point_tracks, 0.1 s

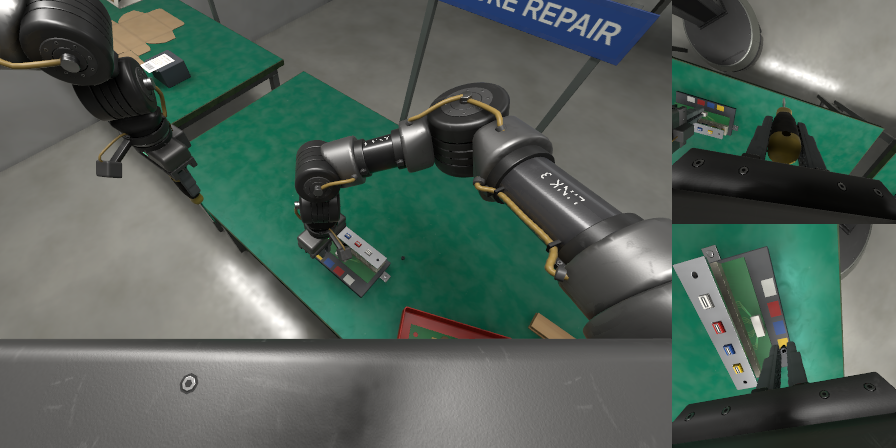R -31 66 718, 0 50 87, -67 64 -37, 10. L -301 -80 570, 0 50 86, -80 -51 30, 32. Base. Head 0 60. Camera 1529, 0 -50 -87
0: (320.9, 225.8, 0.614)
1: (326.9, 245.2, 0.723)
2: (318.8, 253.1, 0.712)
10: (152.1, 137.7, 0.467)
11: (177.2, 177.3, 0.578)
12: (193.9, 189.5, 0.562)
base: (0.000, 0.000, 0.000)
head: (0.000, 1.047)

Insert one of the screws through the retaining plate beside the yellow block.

0: (324.5, 205.0, 0.636)
1: (329.4, 227.2, 0.745)
2: (322.4, 233.9, 0.735)
10: (152.3, 137.5, 0.467)
11: (182.4, 180.8, 0.573)
12: (188.8, 185.5, 0.567)
